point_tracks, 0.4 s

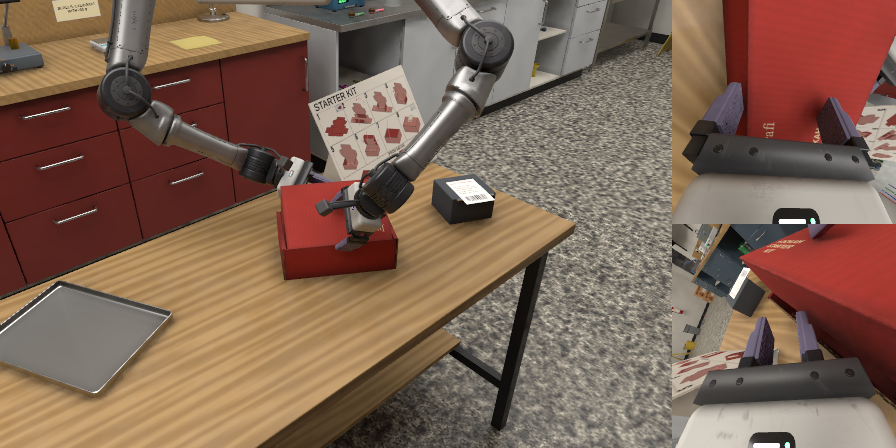R -26 -74 1297, 93 37 -8, -37 84 -40, 30. L 15 0 1176, -48 39 79, -10 -92 39, 93. Base. Camera 740, 0 -85 -53
0: (277.0, 173.0, 1.306)
1: (328.0, 182.7, 1.307)
2: (320.0, 200.2, 1.287)
10: (372.3, 199.1, 1.081)
11: (339.3, 199.1, 1.198)
12: (345.0, 247.6, 1.154)
base: (0.000, 0.000, 0.000)

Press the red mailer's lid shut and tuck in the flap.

0: (277.1, 170.9, 1.308)
1: (327.8, 181.5, 1.315)
2: (319.6, 200.3, 1.302)
10: (370.1, 192.4, 1.105)
11: (338.3, 202.1, 1.221)
12: (344.4, 245.8, 1.161)
